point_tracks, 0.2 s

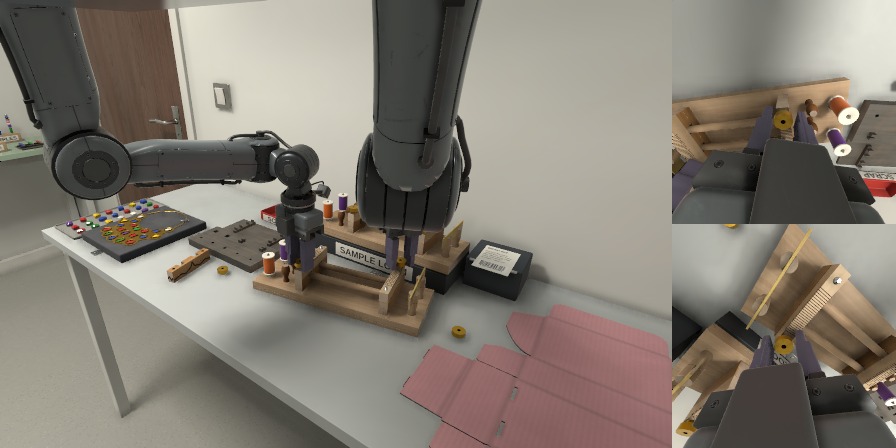R 137 78 817, -1 91 42, -92 15 -35, 33. L -75 79 811, -1 91 41, -72 -29 62, 33. Base. Camera 503, 1 -91 -42
0: (403.7, 207.6, 0.767)
1: (409.8, 257.4, 0.826)
2: (388.3, 262.0, 0.808)
10: (297.8, 207.8, 0.761)
11: (291.5, 255.9, 0.827)
12: (308.1, 264.7, 0.794)
base: (0.000, 0.000, 0.000)

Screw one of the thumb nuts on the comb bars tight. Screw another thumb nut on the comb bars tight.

0: (404.0, 207.1, 0.767)
1: (405.9, 254.5, 0.836)
2: (392.8, 264.0, 0.799)
10: (297.4, 207.7, 0.761)
11: (288.1, 258.2, 0.818)
12: (311.4, 261.7, 0.805)
